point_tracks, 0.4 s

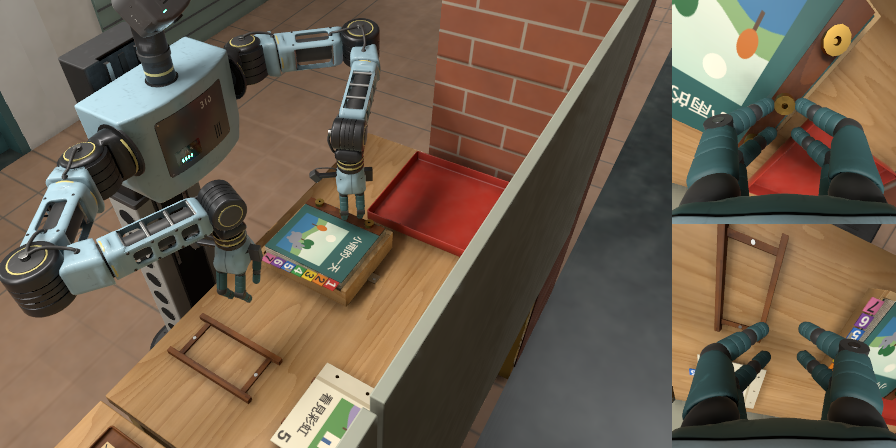R -183 122 1146, 5 70 71, 25 -70 67, 30, tips 19 -23 131, 19 23 131, -19 23 131, -19 -24 131. L 37 -34 1369, 4 70 72, -5 -71 70, 19, tips 19 18 131, 19 -17 130, -19 -16 130, -19 16 130. Base. Camera 1048, -5 -70 -71
0: (231.6, 243.6, 1.060)
1: (237.7, 294.4, 1.129)
2: (246.6, 275.0, 1.162)
3: (0.019, -0.023, 0.131)
4: (0.019, 0.023, 0.131)
5: (-0.019, 0.023, 0.131)
6: (-0.019, -0.024, 0.131)
10: (349.5, 169.9, 1.283)
11: (350.2, 202.9, 1.383)
12: (351.4, 214.5, 1.355)
13: (0.019, 0.018, 0.131)
14: (0.019, -0.017, 0.130)
15: (-0.019, -0.016, 0.130)
16: (-0.019, 0.016, 0.130)
base: (0.000, 0.000, 0.000)

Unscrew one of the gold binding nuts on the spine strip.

0: (231.4, 243.8, 1.060)
1: (237.6, 294.5, 1.129)
2: (246.5, 275.1, 1.163)
10: (349.6, 170.4, 1.283)
11: (350.8, 204.3, 1.380)
12: (350.9, 214.0, 1.357)
13: (0.019, 0.013, 0.130)
14: (0.019, -0.011, 0.129)
15: (-0.019, -0.010, 0.130)
16: (-0.019, 0.011, 0.130)
